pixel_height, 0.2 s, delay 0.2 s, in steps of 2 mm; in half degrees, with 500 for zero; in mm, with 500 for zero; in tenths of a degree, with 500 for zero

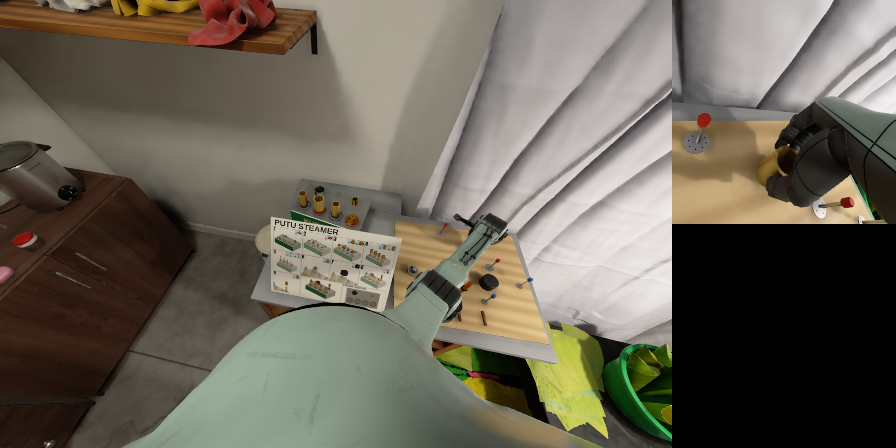R 570 788 505, 0 100 1, 78 0 62, 37, tips 20 27 149, 31 83 150, 8 85 150, -13 49 75. Base. Camera 1628, 2 80 60, 100 -2 0

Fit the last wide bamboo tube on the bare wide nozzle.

R469236436499498500485t500513497i499494499m500491497r500501495
